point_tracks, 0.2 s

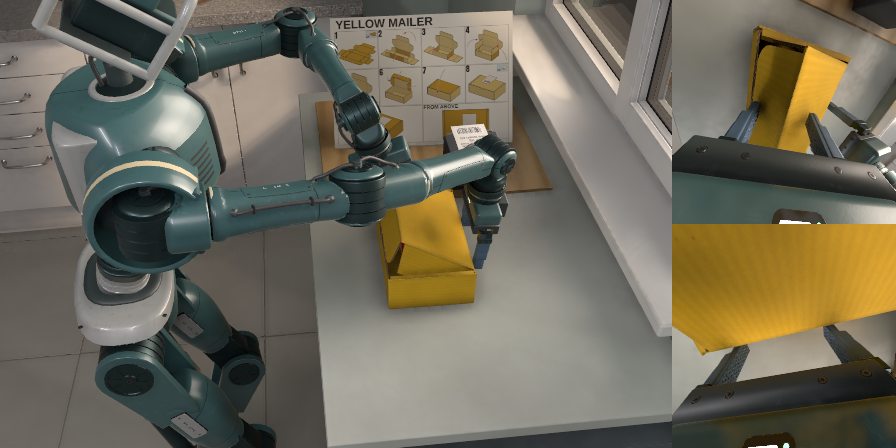R 260 33 1478, -6 72 69, -6 -69 72, 104. L 118 -49 1482, 37 70 61, 93 -33 -19, 65. Base. Camera 1056, -5 -76 -64
0: (482.9, 193.4, 1.395)
1: (477.2, 263.8, 1.433)
2: (464.8, 217.8, 1.522)
10: (375.2, 150.4, 1.409)
11: (417.2, 190.2, 1.474)
12: (375.7, 204.8, 1.490)
base: (0.000, 0.000, 0.000)

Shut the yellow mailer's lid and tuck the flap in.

0: (482.9, 193.5, 1.395)
1: (477.1, 263.9, 1.434)
2: (464.6, 217.9, 1.523)
10: (375.5, 150.9, 1.410)
11: (417.8, 190.4, 1.475)
12: (376.5, 205.2, 1.492)
